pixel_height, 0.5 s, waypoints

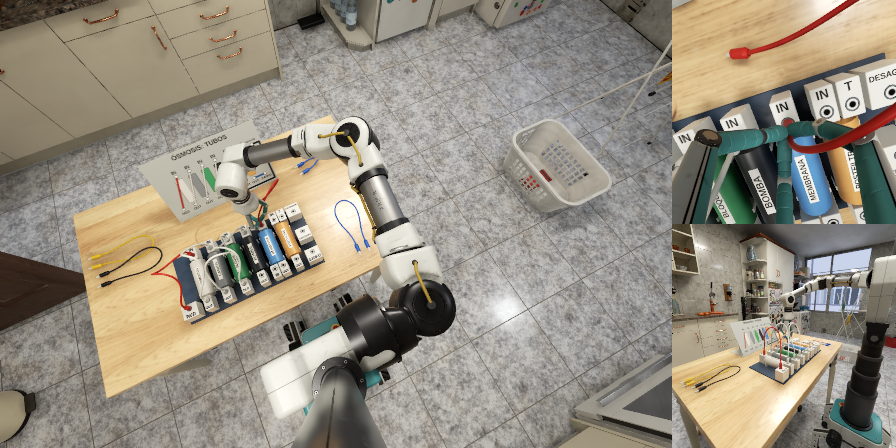R -288 1019 408, 0 100 1, 92 0 -38, 0, tips 0 -2 199, 8 6 199, -6 5 195. Base. Camera 1122, 0 93 36, 100 0 0

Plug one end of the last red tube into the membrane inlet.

R257221100500500500500t500507498i489492497m506495501 B500500500
